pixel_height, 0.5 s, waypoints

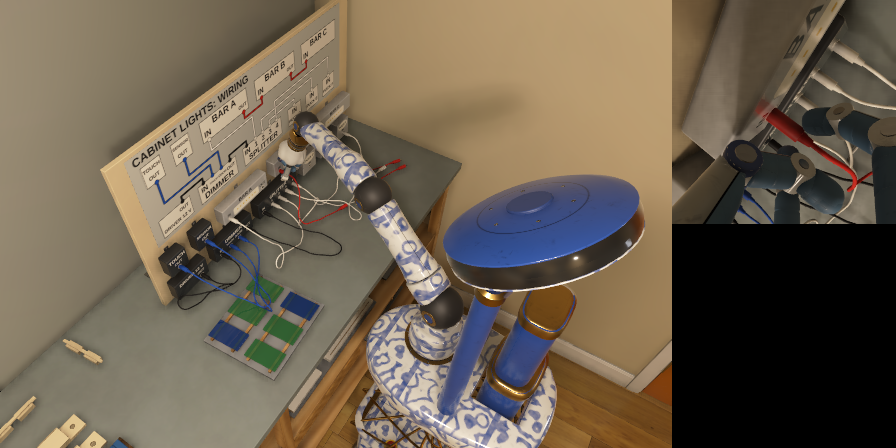R -175 1198 1271, -34 91 22, 76 40 -51, 32, tips 0 28 102, 17 13 142, -17 14 142. Base. Camera 1360, 0 76 65, 100 0 0

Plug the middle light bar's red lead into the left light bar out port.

R283168162500500500492t500500498i495495503m504494503 B500500500
